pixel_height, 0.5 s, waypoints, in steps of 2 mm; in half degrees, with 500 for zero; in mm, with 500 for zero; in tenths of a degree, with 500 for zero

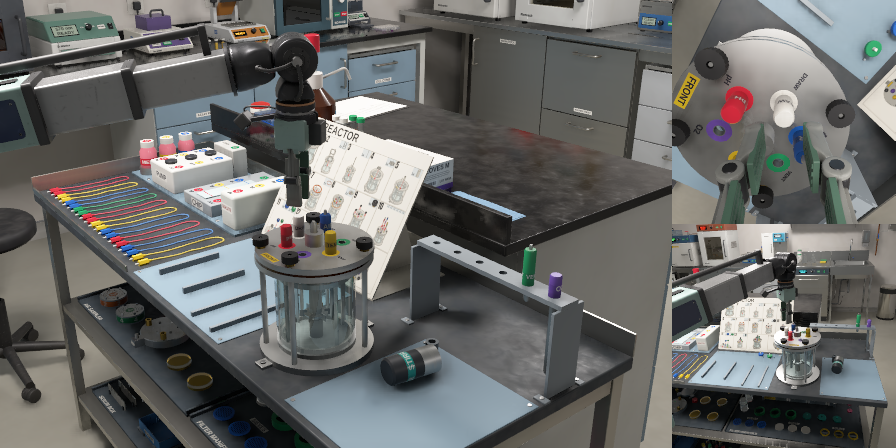R -71 451 1238, -1 100 0, 28 0 96, 28. Base. Camera 1501, -1 38 93, 100 2 0

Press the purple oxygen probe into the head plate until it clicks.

R297193525 B500420500
